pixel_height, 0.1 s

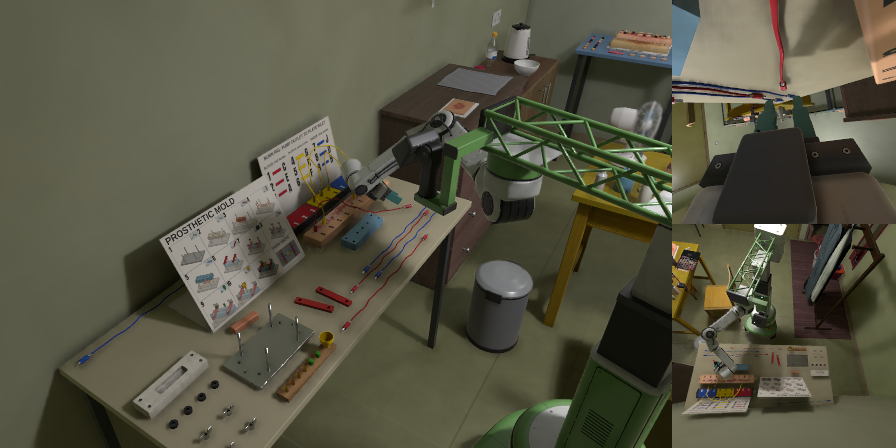R 212 1028 1652, 72 64 28, -36 0 93, 26. Base. Camera 1086, 0 57 82, 100 1 0

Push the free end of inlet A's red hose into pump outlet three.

R396197055500500500496 B500500500
